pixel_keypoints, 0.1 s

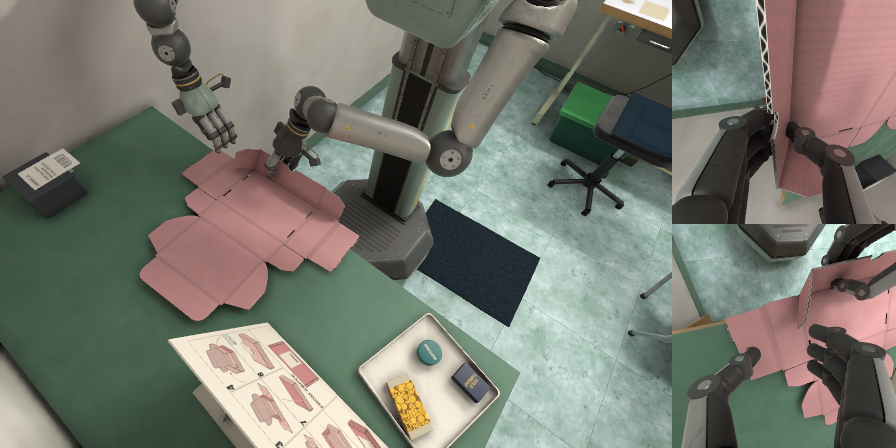R -308 -220 941, 17 67 73, 73 41 -55, 52, tips 0 -36 145, 23 35 147, 0 34 146, -23 34 146. L -168 -145 1004, -47 58 66, -55 40 -74, 0, tips 0 9 144, 23 -5 147, 0 -6 146, -23 -5 146. Base. Camera 1577, 7 -54 -84

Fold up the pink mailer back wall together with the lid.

R346303497368362498377374480t500500500i500499500m500500500r500500500 L456376510435427504442423510t500476486i500516492m500511494r500513494 B500500500
